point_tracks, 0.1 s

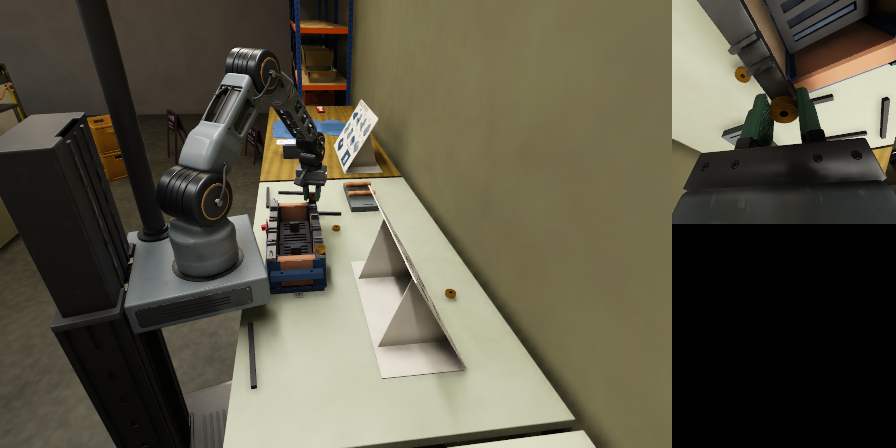R -81 -96 1223, -1 86 51, -99 -8 12, 28. Base. Camera 682, 2 -86 -51
0: (310.3, 161.5, 1.161)
1: (318.3, 195.3, 1.220)
2: (304.3, 194.3, 1.226)
base: (0.000, 0.000, 0.000)

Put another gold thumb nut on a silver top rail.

0: (310.3, 161.5, 1.161)
1: (320.3, 195.7, 1.217)
2: (302.3, 193.8, 1.229)
